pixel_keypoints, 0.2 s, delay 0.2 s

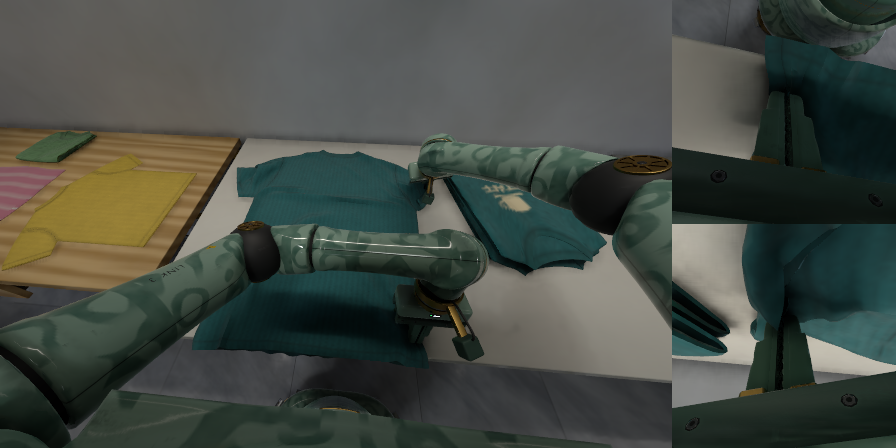R 281 -140 702, 26 6 96, -96 10 25, 2. L 154 215 433, -3 80 60, -100 -7 5, 2. Base. Camera 489, 0 -62 -78

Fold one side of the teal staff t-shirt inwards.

R600399440593416455587417451 L593605482573662485583663484 B500500500
